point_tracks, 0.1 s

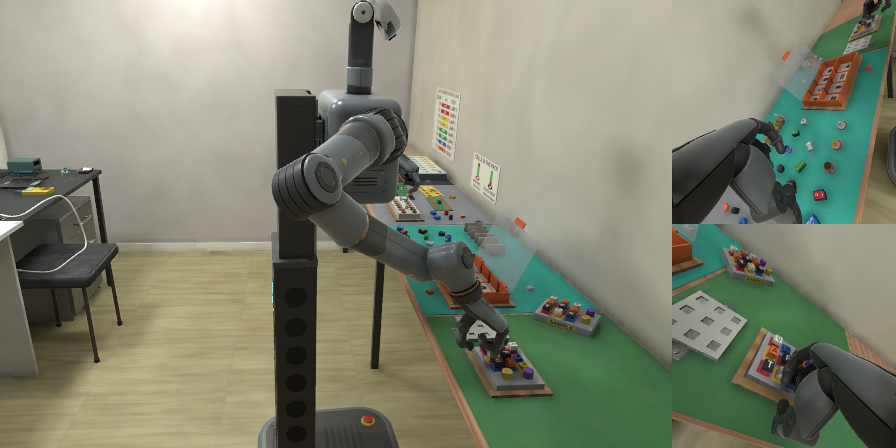R 298 269 1044, -17 93 31, 98 20 -6, 9, tips 17 28 108, 26 64 109, 6 44 75, -13 40 66. L 241 -117 1744, -1 94 34, -87 -18 46, 27, tips 17 -17 107, 27 -76 109, 6 -44 75, -13 -40 67. Base. Camera 644, 2 -94 -34
0: (492.0, 300.4, 1.007)
1: (469.7, 349.4, 1.045)
2: (483.4, 352.4, 1.043)
3: (0.017, 0.028, 0.108)
4: (0.026, 0.064, 0.109)
5: (0.006, 0.044, 0.075)
6: (-0.013, 0.040, 0.066)
10: (405.6, 156.2, 1.704)
11: (397.3, 188.9, 1.755)
12: (409.7, 190.9, 1.734)
13: (0.017, -0.017, 0.107)
14: (0.027, -0.076, 0.109)
15: (0.006, -0.044, 0.075)
16: (-0.013, -0.040, 0.067)
base: (0.000, 0.000, 0.000)

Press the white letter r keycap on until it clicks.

0: (493.3, 304.6, 1.010)
1: (469.4, 352.9, 1.047)
2: (482.9, 356.2, 1.046)
4: (0.026, 0.065, 0.109)
5: (0.006, 0.044, 0.074)
10: (405.8, 156.2, 1.703)
11: (397.5, 188.9, 1.755)
12: (409.9, 190.8, 1.733)
13: (0.017, -0.016, 0.107)
16: (-0.013, -0.040, 0.066)
